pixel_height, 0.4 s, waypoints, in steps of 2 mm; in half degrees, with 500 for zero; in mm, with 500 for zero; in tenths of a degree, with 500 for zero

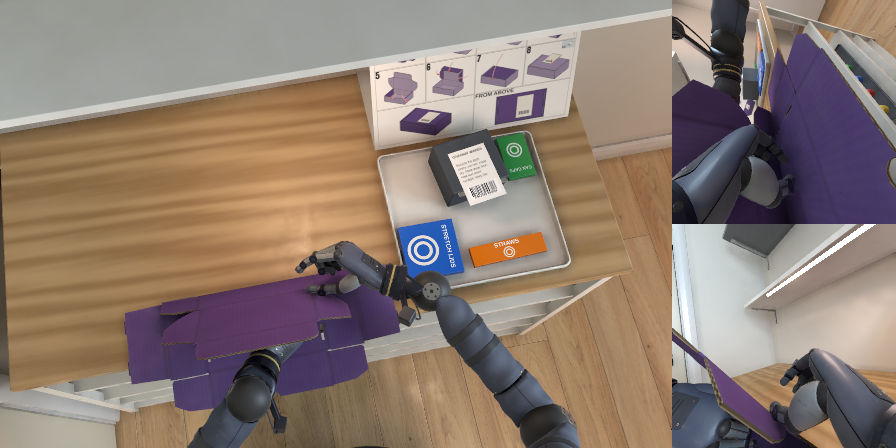R -44 1220 311, -88 43 -19, -43 -56 71, 14, tips 17 27 123, 15 70 126, 6 44 74, -10 40 66, -22 39 59. L -107 1300 253, -34 73 60, -86 2 -52, 8, tips 14 -32 122, 15 -67 125, 6 -44 69, -10 -40 61, -21 -40 55. Base. Camera 2115, 1 95 32, 100 -1 0

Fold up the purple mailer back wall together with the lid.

R307272447491503494510t498489501i500500500m500500500r500499500l501500499 L274319402495500500507t501508502i500499500m500500501r500499500l500500501 B500500500
